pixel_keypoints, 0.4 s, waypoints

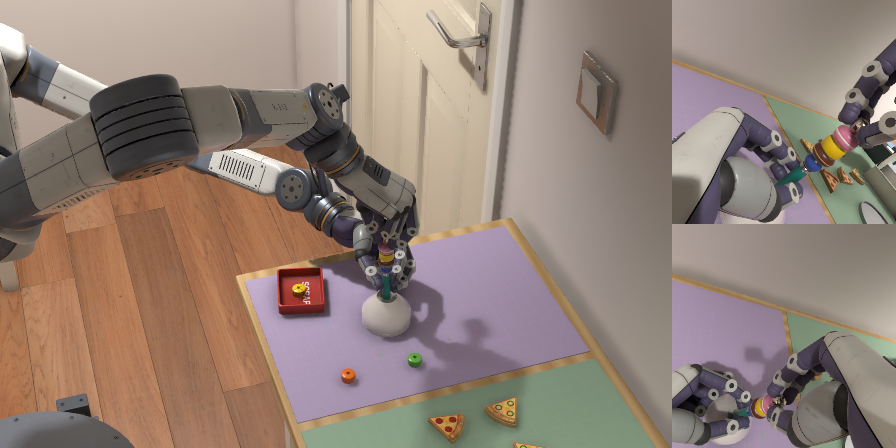R 70 16 1564, 1 77 64, 98 14 -17, 6, tips 14 35 124, 24 56 126, 6 57 125, -10 43 56, -22 42 51. L 74 83 1626, 10 78 -62, -99 8 -7, 6, tips 16 -35 125, 25 -55 126, 6 -57 125, -10 -43 56, -22 -42 51. Camera 1973, -1 -77 -63

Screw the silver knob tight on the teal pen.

R551411501545509503553520497t502510497i499494498m500495498r500500500l500500500 L539488500543585500557582500t502482494i497512495m500506498r500500500l500500500
